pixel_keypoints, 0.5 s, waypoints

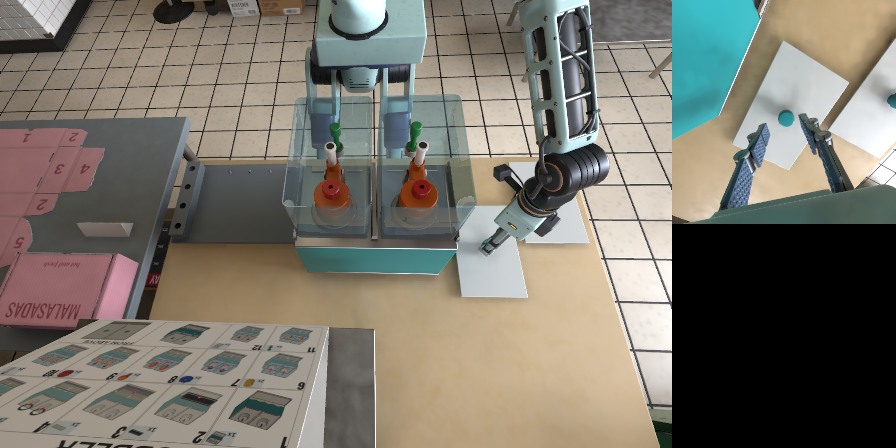R 362 34 723, 7 41 91, 73 -64 23, 54. Base. Camera 780, -7 -41 -91

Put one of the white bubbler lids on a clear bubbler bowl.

R673499567643545558662515556 B500500500
